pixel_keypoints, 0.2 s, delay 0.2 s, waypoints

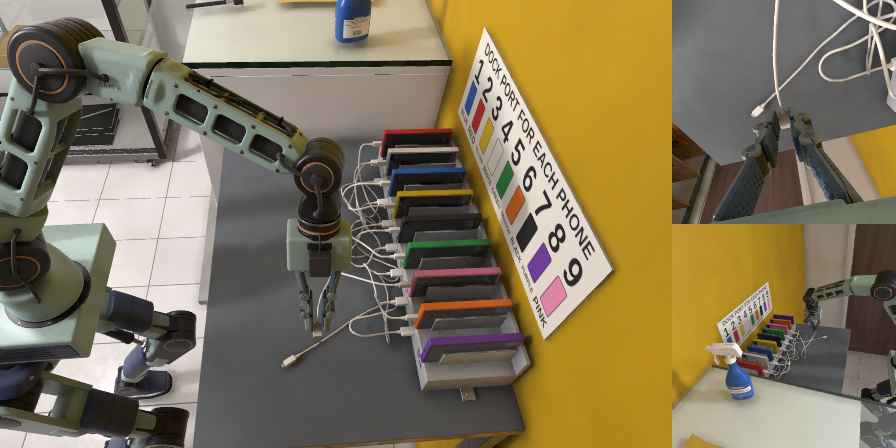R -31 160 772, -3 85 53, 100 -1 7, 15. Base. Camera 802, 4 -61 -79

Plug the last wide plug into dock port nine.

R499565462503652467513644472 B499500500
